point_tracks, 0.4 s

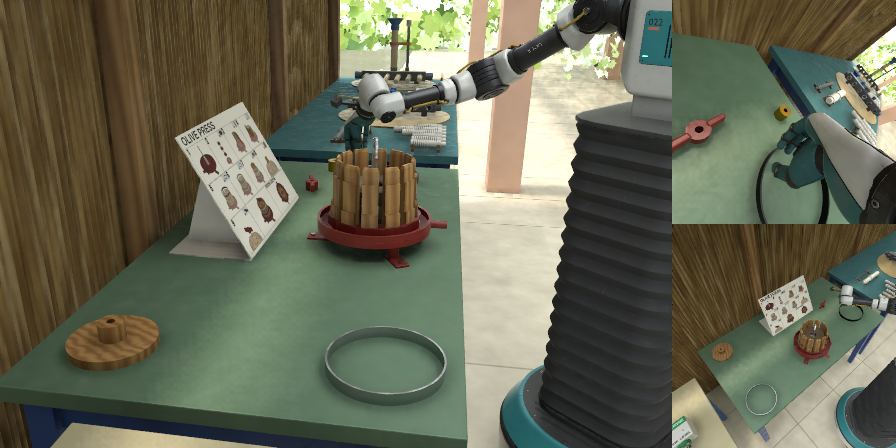R 52 -209 1827, 0 93 36, -34 -34 88, 20, tips 15 29 124, 21 64 125, 4 65 125, -13 65 121, -28 67 109. Base. Camera 560, 0 -93 -36
0: (353.2, 110.8, 1.784)
1: (355.3, 153.3, 1.810)
2: (350.3, 150.0, 1.845)
3: (0.015, 0.029, 0.124)
4: (0.021, 0.064, 0.125)
5: (0.004, 0.065, 0.125)
6: (-0.013, 0.065, 0.121)
7: (-0.028, 0.067, 0.109)
base: (0.000, 0.000, 0.000)

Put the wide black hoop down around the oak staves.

0: (353.2, 110.7, 1.784)
1: (355.2, 153.2, 1.810)
2: (350.2, 149.9, 1.845)
4: (0.021, 0.065, 0.125)
base: (0.005, -0.001, -0.117)
